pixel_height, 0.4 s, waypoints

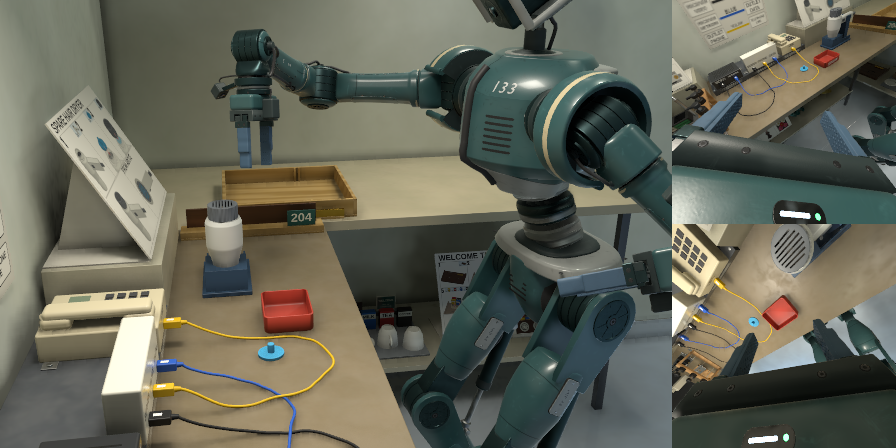R -151 342 1283, 2 98 -20, 33 18 93, 78. L 296 371 783, -87 36 34, 47 39 79, 110. Base. Camera 623, 0 34 94, 100 0 0

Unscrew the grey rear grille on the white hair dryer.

R224173243521555497500 L577286252 B500500500
